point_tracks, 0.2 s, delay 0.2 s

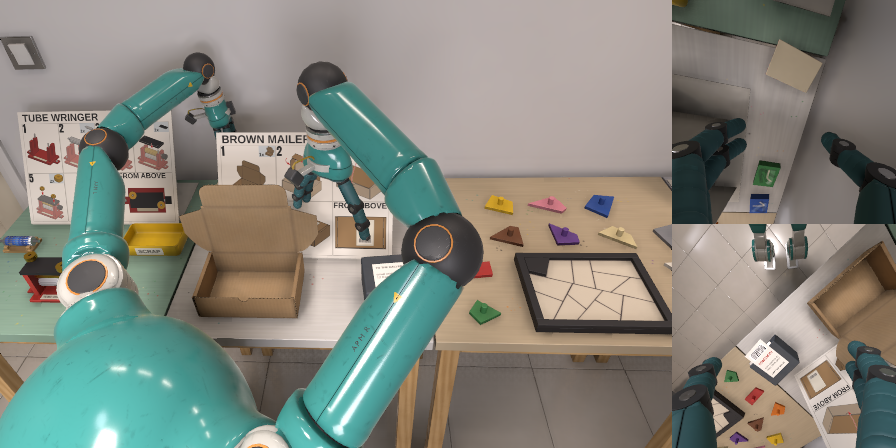R -8 -17 859, 5 76 65, -74 -41 54, 126, tips 0 -75 146, 12 74 147, -12 74 147. L -273 -203 1317, 20 68 70, -9 -70 71, 78, tips 0 48 146, 12 -47 147, -12 -47 147. Base. Camera 840, -5 -76 -64
0: (326.3, 154.5, 0.782)
1: (362.7, 230.6, 0.820)
2: (301.0, 197.3, 0.898)
3: (0.000, -0.075, 0.146)
4: (0.012, 0.074, 0.147)
5: (-0.012, 0.074, 0.147)
10: (216.3, 109.0, 1.233)
11: (233.9, 136.4, 1.352)
12: (231.8, 158.2, 1.282)
13: (0.000, 0.048, 0.146)
14: (0.012, -0.047, 0.147)
15: (-0.012, -0.047, 0.147)
base: (0.000, 0.000, 0.000)

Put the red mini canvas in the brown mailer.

0: (326.4, 154.5, 0.782)
1: (362.8, 230.6, 0.820)
2: (301.1, 197.3, 0.899)
10: (215.2, 121.4, 1.257)
11: (223.1, 148.6, 1.376)
12: (237.3, 166.2, 1.314)
13: (0.000, 0.049, 0.146)
14: (0.012, -0.048, 0.147)
15: (-0.012, -0.048, 0.147)
base: (0.000, 0.000, -0.001)
